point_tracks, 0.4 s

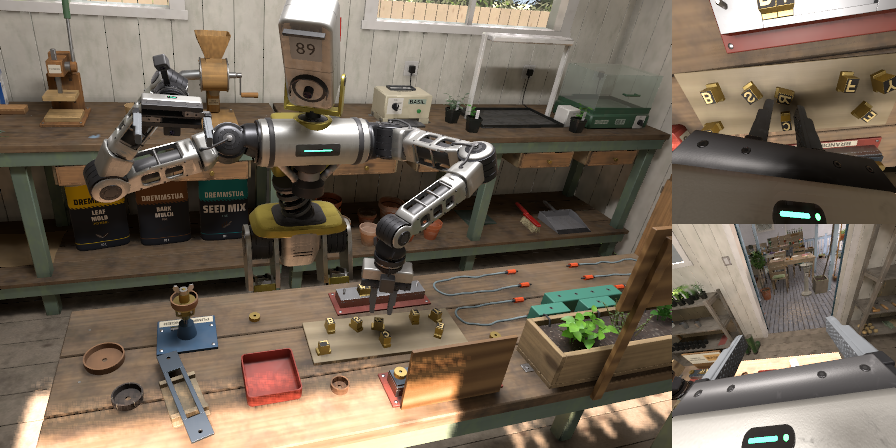R -292 -156 892, 28 66 -70, -93 2 -36, 110. L 106 196 1157, -9 87 49, 99 11 -1, 30. Base. Camera 1616, 9 -87 -48
0: (170.6, 104.3, 0.976)
1: (210.4, 138.2, 0.915)
2: (134.9, 134.8, 0.868)
10: (387.2, 264.5, 1.098)
11: (390.7, 307.8, 1.156)
12: (369.5, 305.5, 1.157)
base: (0.000, 0.000, 0.000)

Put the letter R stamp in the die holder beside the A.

0: (170.5, 104.2, 0.976)
1: (210.4, 138.1, 0.915)
2: (134.9, 134.8, 0.868)
10: (386.5, 267.9, 1.102)
11: (390.3, 311.3, 1.159)
12: (369.1, 308.8, 1.161)
